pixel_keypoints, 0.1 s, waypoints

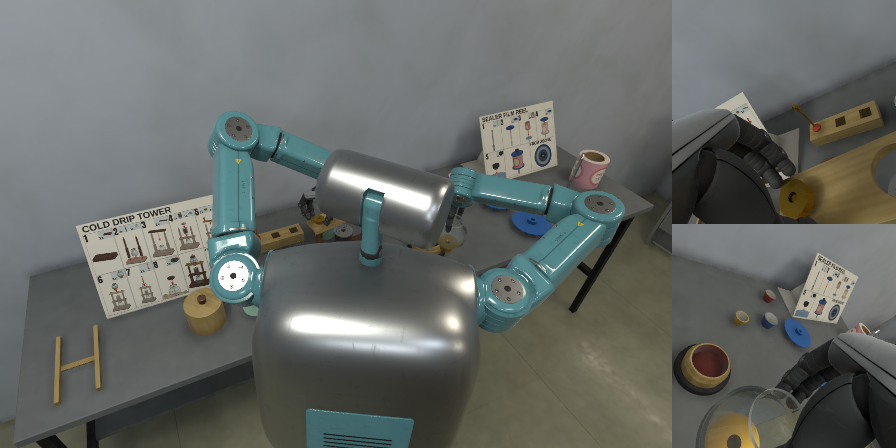R 331 -10 1217, -1 75 66, 47 -58 67, 51, tips 15 12 125, 21 77 125, 4 78 125. L -49 -18 1204, -1 75 66, 80 40 -44, 40, tips 15 -19 124, 21 -75 125, 4 -74 125. Base. Camera 1104, 2 -76 -65

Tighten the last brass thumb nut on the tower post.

R623442499612502503618485495t501515499i501491498m501494499 L481437501491496499473482502t500501500i500500500m500501499 B500499500
